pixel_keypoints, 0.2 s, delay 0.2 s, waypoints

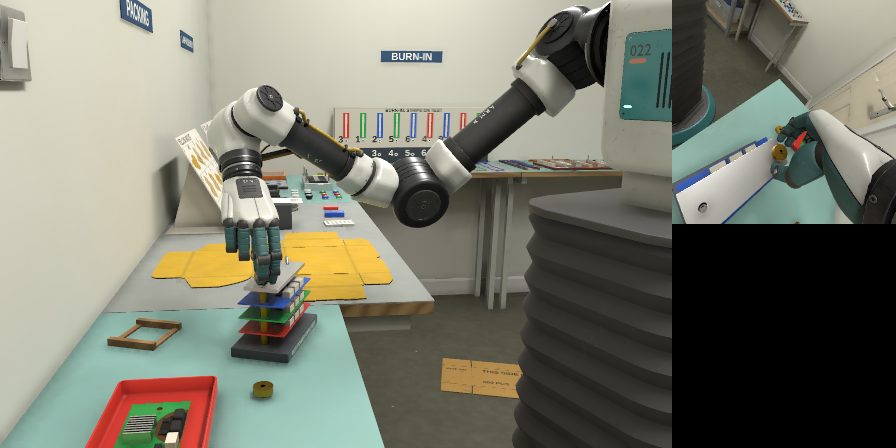R -107 68 852, 0 98 22, 32 21 -92, 33, tips 15 23 124, 24 70 125, 6 71 125, -10 40 66, -21 39 59. Base. Camera 1190, 0 -97 -22

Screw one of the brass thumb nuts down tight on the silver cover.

R424448500425565486428573515t501512498i499493500m500494500r500500498l500501498 B500500500
